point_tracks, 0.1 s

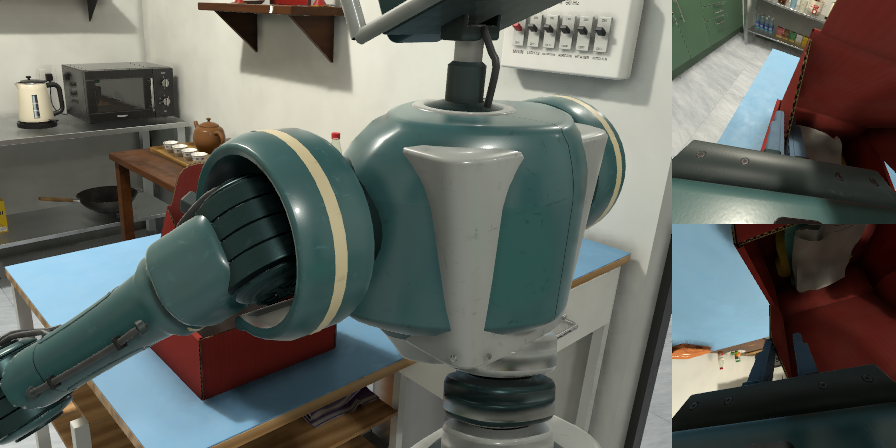R -46 9 1049, -50 39 77, -79 15 -59, 26. L -237 67 947, -62 16 76, 72 -25 64, 3. Base. Camera 570, 3 -94 -33
0: (344.2, 198.3, 0.956)
1: (318.6, 226.3, 1.062)
2: (296.4, 230.4, 1.035)
10: (217.1, 257.6, 0.855)
11: (186.1, 264.8, 0.954)
12: (172.9, 269.3, 0.939)
base: (0.000, 0.000, 0.000)

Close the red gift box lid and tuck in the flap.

0: (351.4, 188.1, 0.954)
1: (323.3, 225.3, 1.052)
2: (301.7, 227.9, 1.022)
10: (217.4, 257.8, 0.856)
11: (186.5, 265.0, 0.955)
12: (172.4, 269.8, 0.939)
